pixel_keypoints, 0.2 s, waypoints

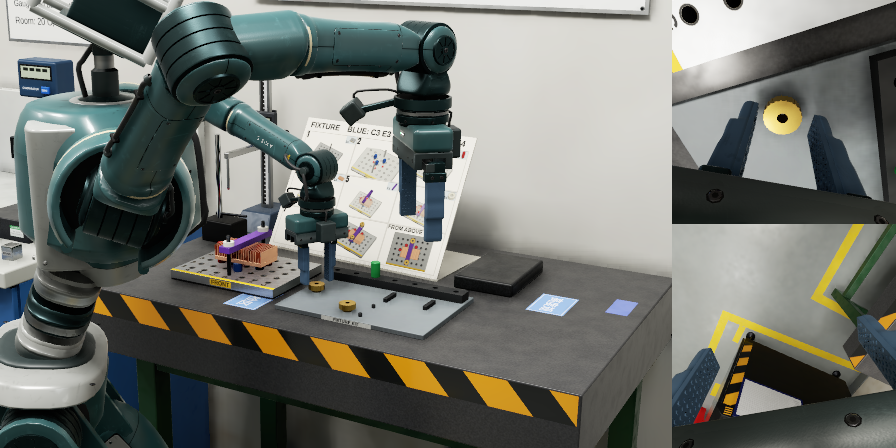R 103 -7 1270, 0 96 27, -18 -27 95, 110. L -36 98 1939, 0 96 26, 86 -13 49, 41. Base. Camera 659, 0 -96 -27

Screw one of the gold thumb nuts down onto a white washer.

R585346500 L480491501494579501466586501 B500500500
